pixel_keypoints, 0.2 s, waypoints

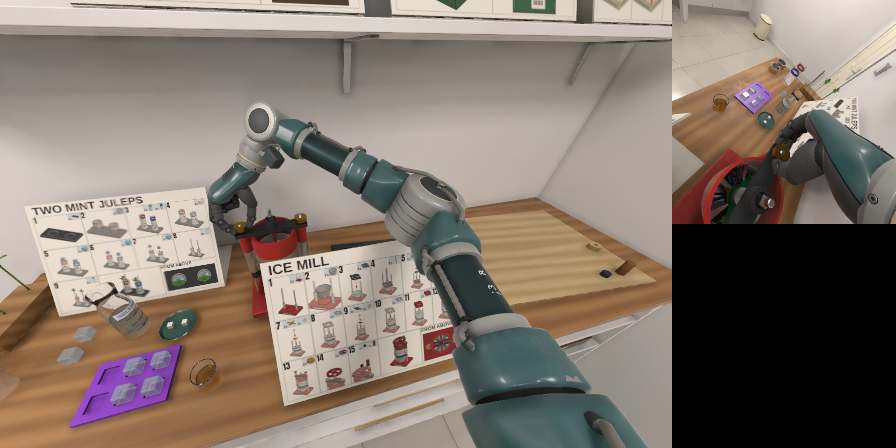R -214 3 500, 0 80 60, -91 26 -33, 21, tips 15 28 124, 24 63 125, 7 65 126, -10 40 62, -21 40 56. Base. Head -14 37. Camera 573, 0 -79 -61

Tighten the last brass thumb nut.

R387426498409500486398500514t502518495i498492497m499488495r500500497l500500499
